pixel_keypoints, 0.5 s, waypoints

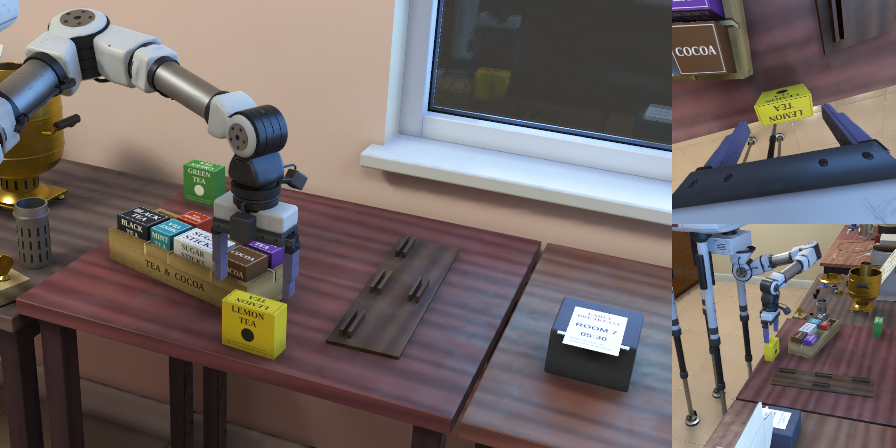R -118 80 1359, -5 91 41, 90 22 -38, 100. Base. Camera 750, 5 -91 -41

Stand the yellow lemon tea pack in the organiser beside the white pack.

R420494510384592509455622509
